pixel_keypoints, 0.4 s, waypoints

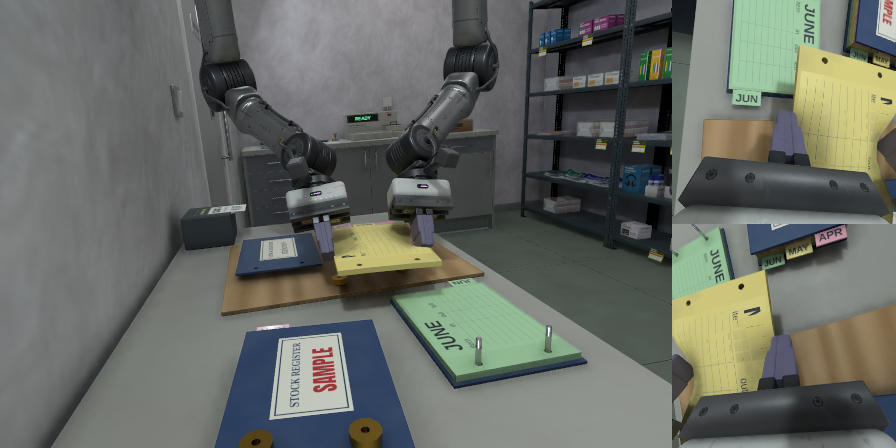R -14 40 639, 19 88 -43, -98 20 -3, 0. L 139 29 652, 2 90 -44, -100 -2 -9, 0. Base. Camera 1119, -7 -97 -25

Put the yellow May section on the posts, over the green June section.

R510447405538552400524557398 L618435420625540411641540414
